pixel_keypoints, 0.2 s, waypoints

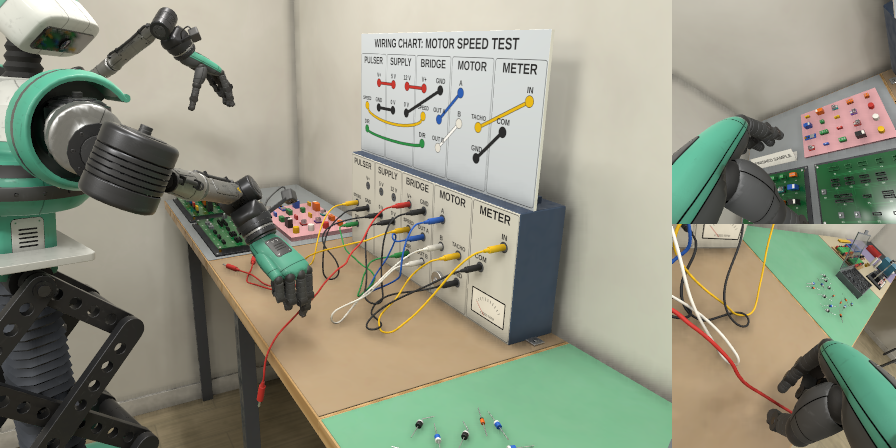R -73 148 1023, 6 93 36, 74 21 -65, 10, tips 15 29 124, 15 64 126, 6 43 75, -10 40 66, -22 39 59. L -319 -309 1466, 2 95 31, -70 23 -67, 96, tips 15 12 123, 21 -106 124, 4 -106 125, -13 -107 122, -28 -104 102. Base. Camera 510, -1 -95 -31

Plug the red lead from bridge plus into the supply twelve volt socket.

R452552504451637506465646503t500500500i500500500m500500499l500500500 L372247500 B500500500
